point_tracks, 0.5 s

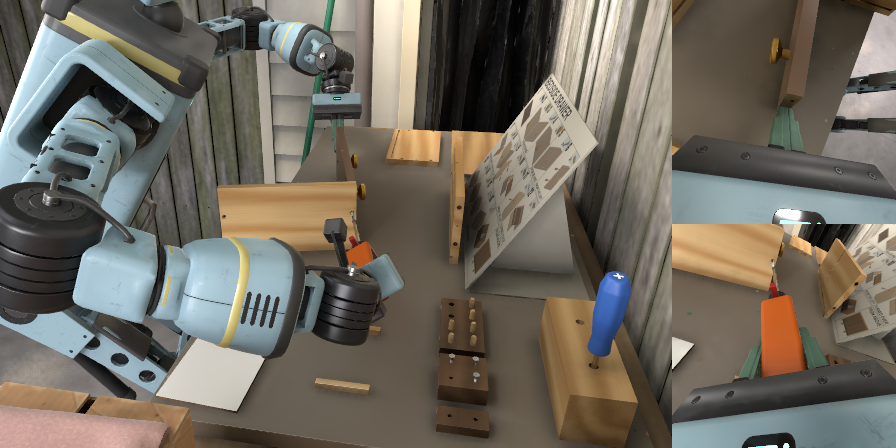R 48 80 841, 19 -5 98, 85 -49 -19, 42. L 6 -178 1313, 4 99 -16, -100 3 -5, 0. Base. Camera 551, 0 -89 -46
0: (355.1, 291.5, 0.723)
1: (349.9, 287.4, 0.847)
2: (385.9, 267.5, 0.835)
10: (335.4, 96.1, 1.332)
11: (333.4, 145.7, 1.312)
12: (342.0, 145.5, 1.313)
base: (0.000, 0.000, 0.000)

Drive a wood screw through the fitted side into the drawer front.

0: (355.2, 289.4, 0.730)
1: (352.8, 283.8, 0.852)
2: (382.8, 267.3, 0.842)
10: (335.4, 96.0, 1.332)
11: (333.3, 145.7, 1.312)
12: (342.0, 145.4, 1.314)
